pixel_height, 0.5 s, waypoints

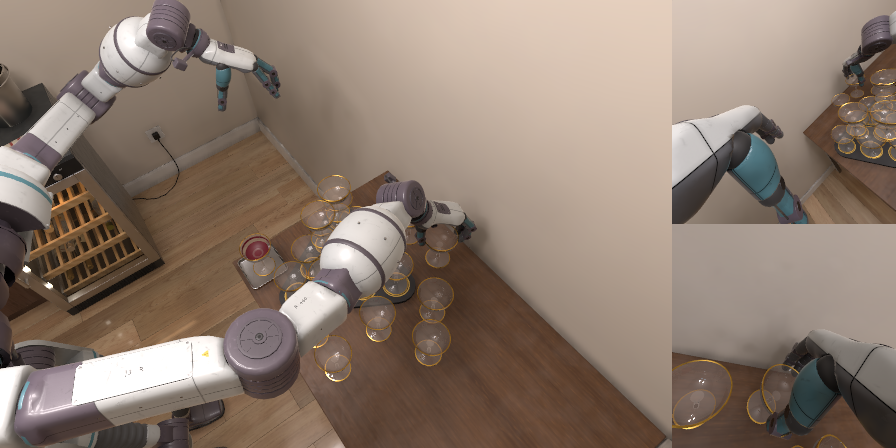R 170 990 641, 0 100 0, 98 0 19, 78, tips 21 9 153, 30 108 155, 6 107 155. L -306 718 926, 0 100 0, -96 0 -29, 119, tips 21 13 152, 30 -130 154, 6 -130 154. Camera 1123, -9 81 58, 99 11 0

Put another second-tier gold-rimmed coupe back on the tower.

R430197305501506500485t500512500i500492500m500496500 L247097406
